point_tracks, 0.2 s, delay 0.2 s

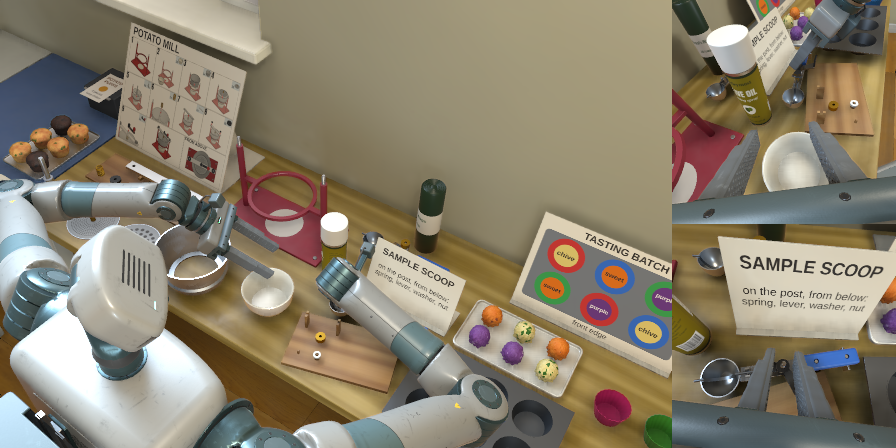R 94 182 1548, 34 29 89, 76 47 -45, 25. L -149 80 1550, 76 50 42, -9 72 -69, 68. Base. Camera 1317, 1 -69 -72
0: (360.4, 293.6, 1.441)
1: (369.2, 299.0, 1.558)
2: (385.0, 309.5, 1.538)
10: (224.6, 232.1, 1.499)
11: (265.5, 273.4, 1.520)
12: (271.5, 244.0, 1.580)
base: (0.000, 0.000, 0.000)

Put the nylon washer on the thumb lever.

0: (355.0, 289.5, 1.406)
1: (361.7, 295.0, 1.525)
2: (378.9, 304.4, 1.507)
10: (224.5, 232.1, 1.499)
11: (265.4, 273.4, 1.520)
12: (271.4, 244.1, 1.580)
